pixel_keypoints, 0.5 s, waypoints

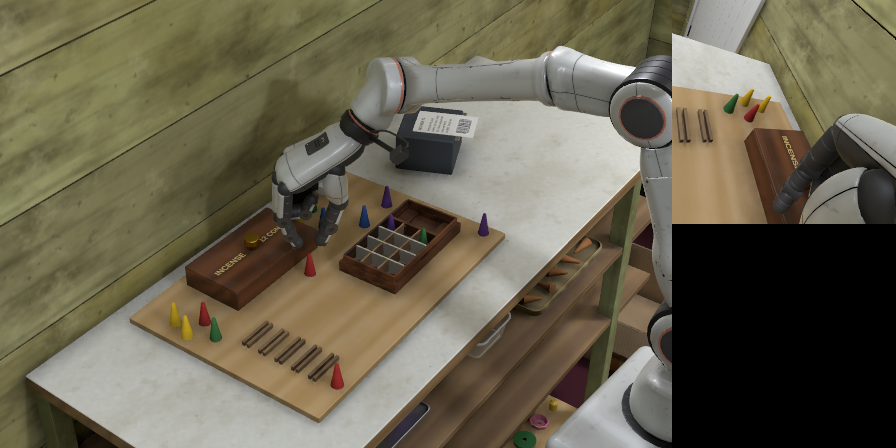R -44 21 1825, -3 81 58, -98 8 -16, 6, tips 21 47 176, 23 86 178, 8 62 105, -14 57 94, -30 55 84. Camera 1182, -2 -81 -59

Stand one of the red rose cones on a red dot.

R474449509479538508466539509t500500500i500499500m500500500r500500500l500500500
